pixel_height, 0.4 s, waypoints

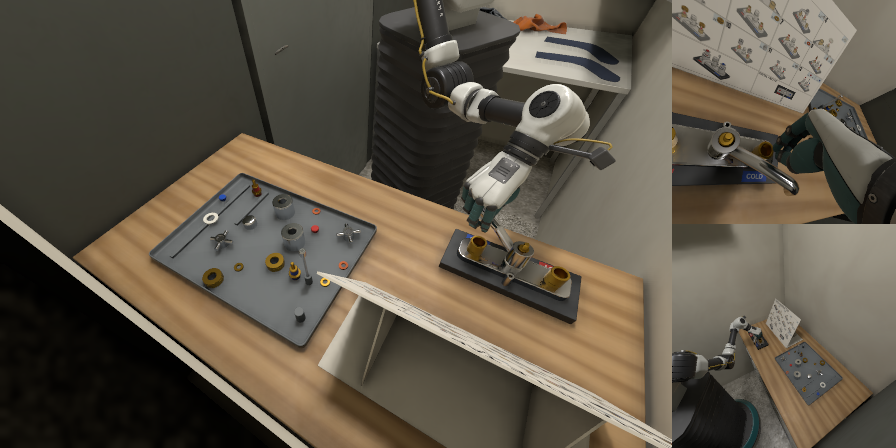R 275 478 397, 0 100 0, -80 0 -60, 0, tips 15 43 124, 24 50 125, 6 51 125, -10 40 63, -21 39 57. Base. Camera 589, -3 76 65, 100 4 0

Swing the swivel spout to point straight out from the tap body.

R487220111499489500500t500503499i499499499m501498499r500501497l500501497 B500500500
